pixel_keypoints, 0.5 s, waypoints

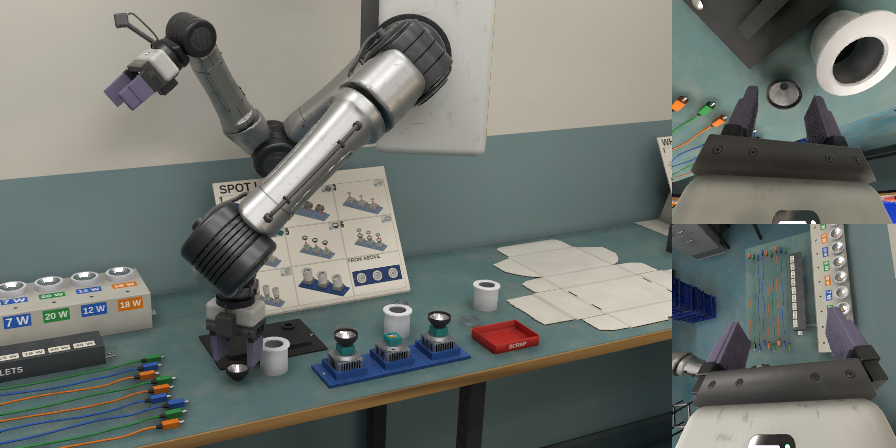R -387 -231 1498, -68 70 -23, -48 -18 86, 94. L -179 236 1500, -1 95 31, 93 12 -35, 58. Base. Camera 746, 1 -95 -31

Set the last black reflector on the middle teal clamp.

L400620505 B500500500
